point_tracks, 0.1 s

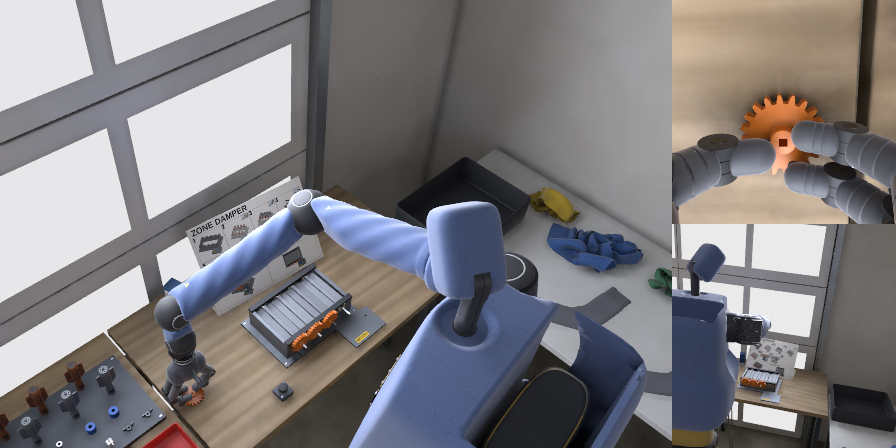R -413 479 1892, -6 70 72, -78 42 -47, 7, tips 0 -17 158, 15 14 160, -15 11 159. Base. Camera 1736, 5 -69 -72
0: (185.6, 368.5, 1.806)
1: (194.2, 388.7, 1.898)
2: (185.7, 393.9, 1.886)
3: (0.000, -0.017, 0.158)
4: (0.015, 0.014, 0.160)
5: (-0.015, 0.011, 0.159)
base: (0.000, 0.000, 0.000)

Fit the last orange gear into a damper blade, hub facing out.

0: (185.2, 368.0, 1.803)
1: (192.8, 389.0, 1.893)
2: (186.6, 392.8, 1.884)
3: (0.000, -0.014, 0.156)
4: (0.015, 0.009, 0.158)
5: (-0.015, 0.010, 0.158)
